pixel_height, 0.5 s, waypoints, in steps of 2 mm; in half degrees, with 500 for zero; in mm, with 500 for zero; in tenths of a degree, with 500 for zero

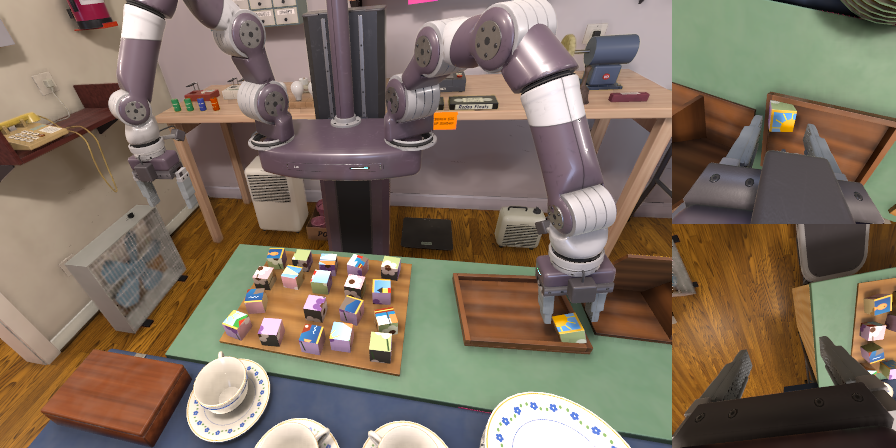R -433 402 687, 0 100 0, 98 0 -20, 94. L 366 516 386, 21 98 -4, -96 21 17, 60. Base. Camera 1357, -5 59 80, 100 9 0

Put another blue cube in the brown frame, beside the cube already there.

R171200477 L459307425510561521500 B500500500
